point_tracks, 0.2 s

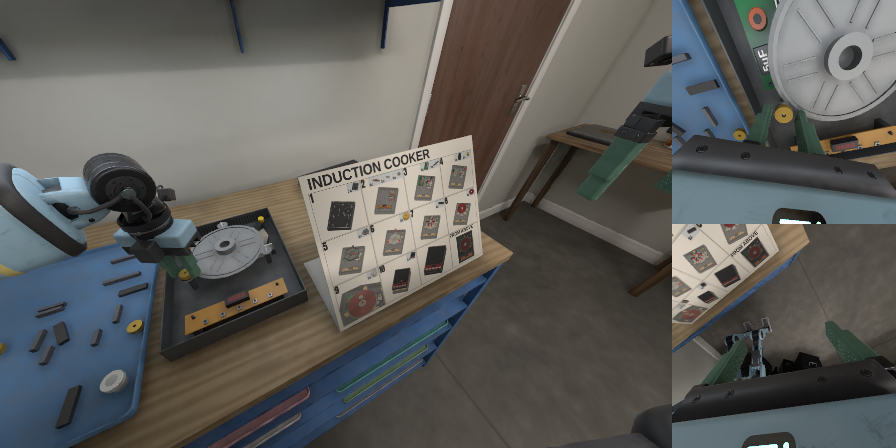R 380 -49 286, 0 76 65, 99 -8 10, 110. L -314 96 463, 0 76 66, 100 2 -2, 32. Base. Camera 1304, 0 -76 -65
0: (744.3, 72.0, 0.208)
1: (587.7, 187.9, 0.280)
2: (675.5, 181.1, 0.293)
10: (152.1, 226.2, 0.385)
11: (195.6, 269.8, 0.463)
12: (170.6, 269.2, 0.464)
base: (0.000, 0.000, 0.000)

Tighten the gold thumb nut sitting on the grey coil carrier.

0: (744.1, 72.0, 0.208)
1: (587.6, 187.9, 0.280)
2: (675.4, 181.2, 0.293)
10: (152.4, 226.1, 0.385)
11: (197.1, 265.2, 0.472)
12: (168.6, 274.0, 0.455)
